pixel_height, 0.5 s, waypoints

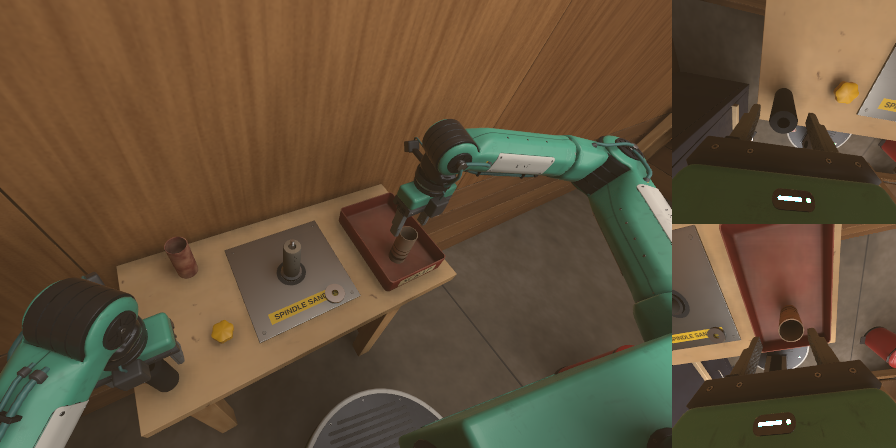R 229 497 418, 0 100 0, 87 0 49, 68. L -220 548 122, -1 100 1, 87 0 49, 68. Base. Camera 638, 10 77 63, 99 -13 0

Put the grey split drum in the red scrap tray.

R370212195502500500500 L153368079500500500432 B500500500
